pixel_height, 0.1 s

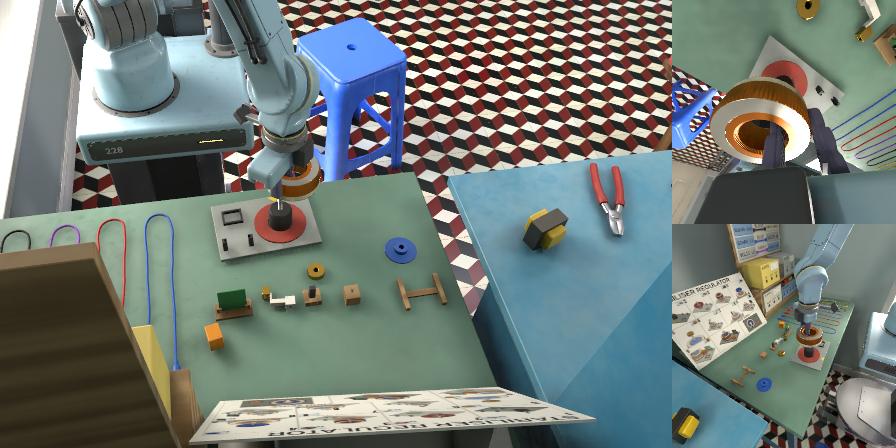R -43 736 683, 1 100 -1, -47 -1 -88, 24. Base. Camera 875, 4 78 63, 100 -5 0

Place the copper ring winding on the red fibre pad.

R273182135501500500476 B500500500
